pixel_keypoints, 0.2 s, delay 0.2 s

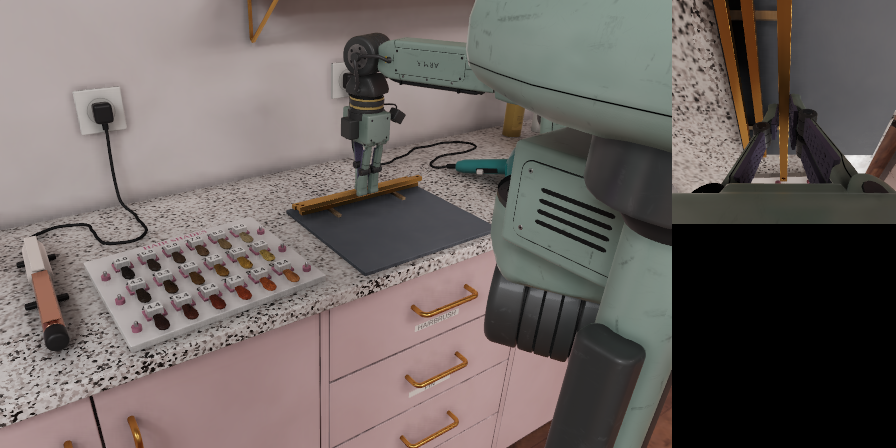R 55 -79 1063, -1 89 45, 53 38 -75, 12. Base. Camera 476, 1 -89 -45

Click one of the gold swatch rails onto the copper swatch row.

R501365428497456427503461434 B500500500
